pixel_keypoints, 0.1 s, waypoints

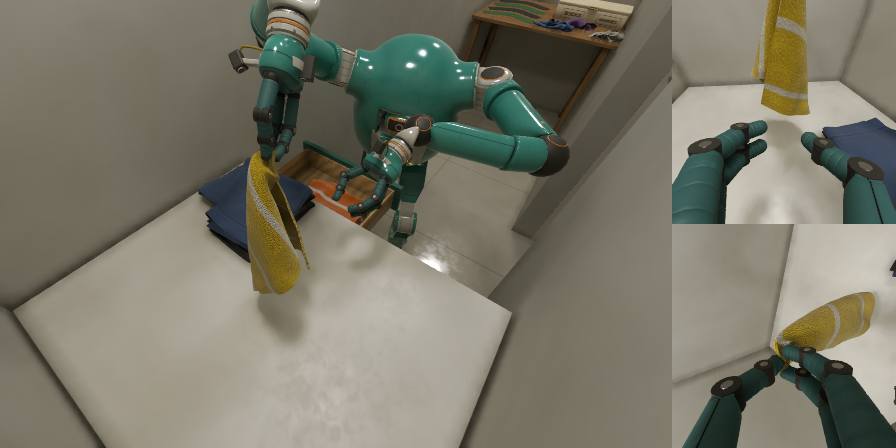R -96 -109 443, -18 98 11, 17 -8 98, 0, tips 0 -8 147, 12 6 148, -12 2 146. L 24 -48 670, -71 70 -11, -65 -58 49, 36, tips 0 27 145, 12 -26 147, -12 -26 147. Base. Camera 1490, 2 -65 -76

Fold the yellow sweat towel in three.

R448259501432385501437389501t500516492i500486494m500491496 L548411499501455500518477499t500500500i500500500m500500500 B500500500
